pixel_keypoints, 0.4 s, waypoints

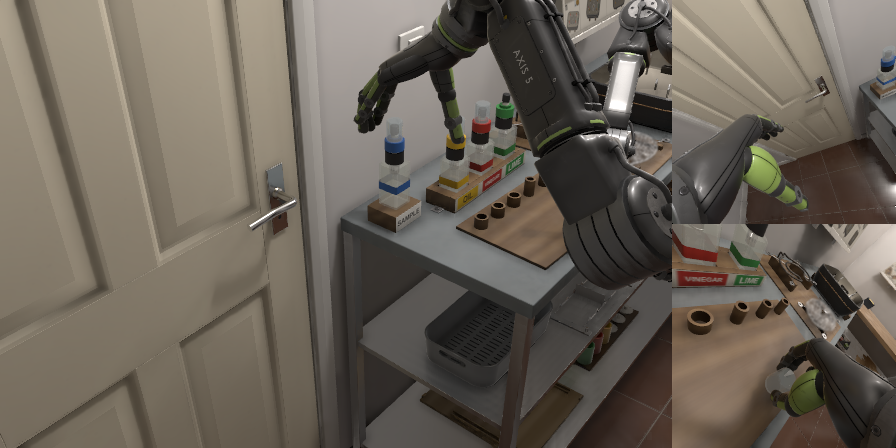R 533 -38 1481, 5 84 54, 31 -53 79, 28, tips 15 26 124, 23 69 125, 6 68 125, -10 40 65, -21 39 59. L 102 -126 902, 5 84 54, 86 24 -45, 96, tips 15 12 123, 21 -106 124, 4 -106 125, -13 -107 122, -28 -104 102. Base. Camera 831, -4 -84 -54

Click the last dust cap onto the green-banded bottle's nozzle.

R753379500744461504745450496t501518495i499490498m499491497r500500496l501500496 L578218500618366500537342500 B500500500
